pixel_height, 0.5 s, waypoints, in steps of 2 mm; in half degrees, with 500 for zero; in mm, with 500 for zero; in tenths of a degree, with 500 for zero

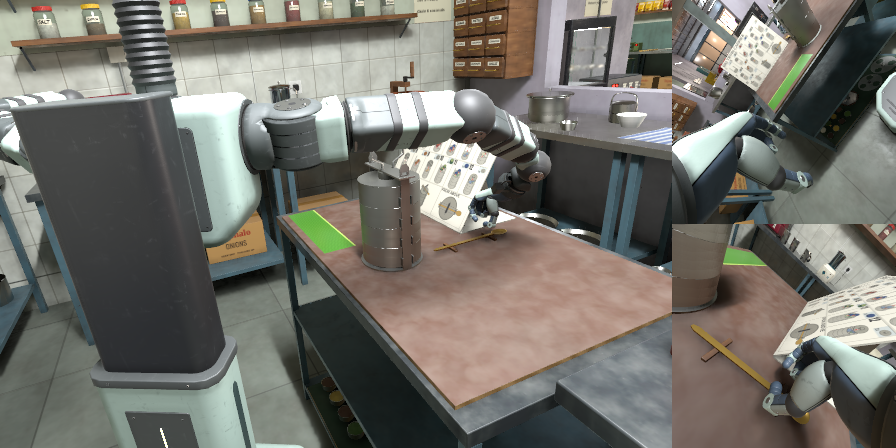R 325 434 993, -22 98 -4, -38 -5 93, 13, tips 14 21 91, 15 56 92, 5 36 63, -8 34 55. L -545 295 1126, 0 100 -1, -97 0 -26, 39, tips 13 -4 105, 12 -75 105, 5 -37 62, -8 -34 55. Base. Camera 1268, -3 37 93, 100 9 0

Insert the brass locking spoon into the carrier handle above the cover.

R479224417500500500499t500502500i499500501m500500499r500500500 L147185487500500500499t500500500i500500500m500500500r500500500 B500500501
